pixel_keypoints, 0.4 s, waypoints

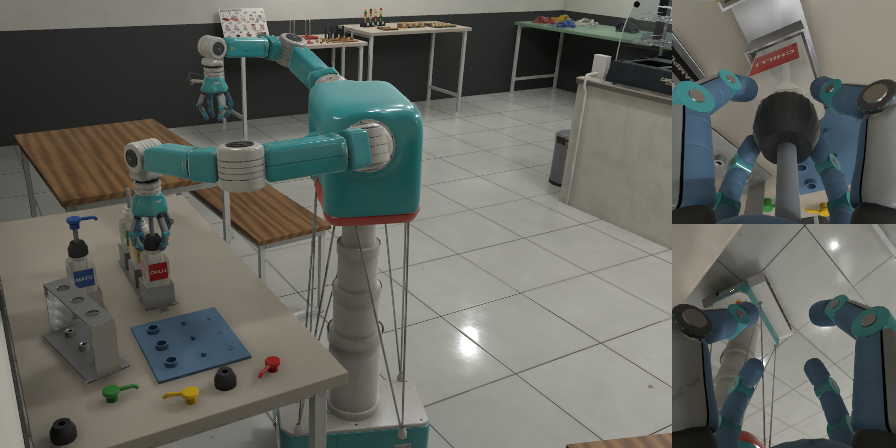R -384 -347 2142, -1 92 39, 87 -18 46, 49, tips 0 -31 123, 31 0 123, 0 31 123, -31 0 123. L -435 43 1585, -2 93 38, 61 -29 74, 51, tips 0 32 123, 32 0 123, 0 -32 123, -32 0 123. Base. Camera 825, 2 -92 -39

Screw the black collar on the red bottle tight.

R378281500371339501389336499t500500500i500500500m500499500r501500500 L313454500317516505317536494t500500500i500500500m500499500r500500500 B500500500
